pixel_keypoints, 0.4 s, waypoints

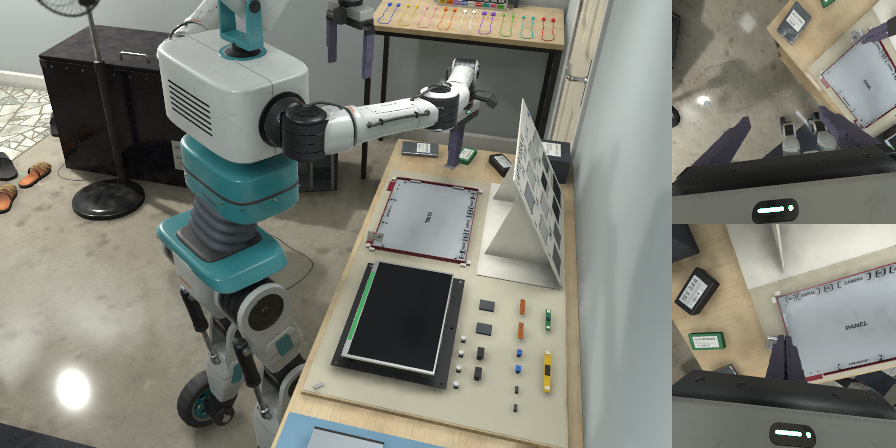R 318 -172 1822, -1 82 58, -63 44 -64, 1. L 34 -424 1795, -1 82 58, 64 45 -62, 128. Base. Camera 1003, 1 -82 -58

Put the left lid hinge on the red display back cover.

R611345500608403498604404503 L513197500 B500500500
